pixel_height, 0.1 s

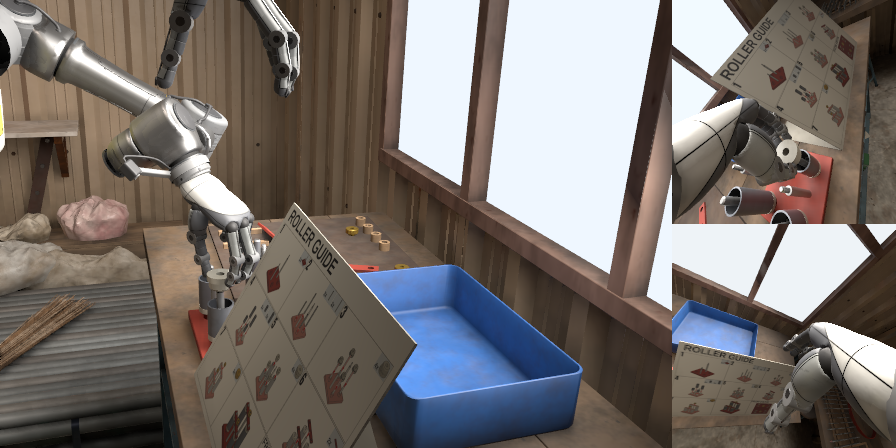R -110 99 717, 0 100 0, 100 0 -8, 104, tips 9 -10 133, 25 112 135, 7 113 135, -11 113 131. L -161 428 969, 0 100 0, -89 0 46, 34, tips 14 -26 134, 26 -75 135, 7 -76 135, -11 -47 60. Base. Camera 569, 1 33 94, 100 -4 0

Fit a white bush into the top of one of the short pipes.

R224077470 L219275135501499499485t500490498i499505499m500505498r500501500 B500500500
